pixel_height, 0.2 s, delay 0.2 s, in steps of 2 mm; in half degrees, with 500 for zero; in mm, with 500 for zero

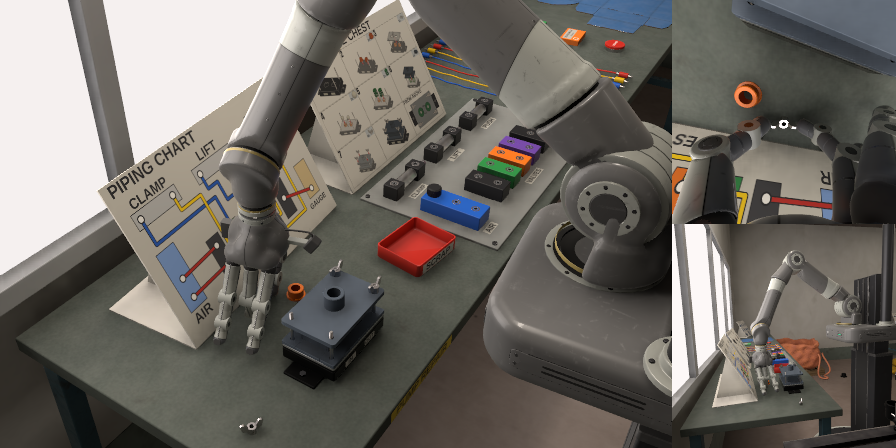R -126 865 946, 0 100 0, -32 0 -95, 36, tips 0 -31 176, 30 117 164, 0 28 178, -30 110 169. Camera 1671, 0 60 80, 100 0 0

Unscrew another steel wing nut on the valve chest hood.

R263278423500508500508t500497500i500506494m500504500r500506495
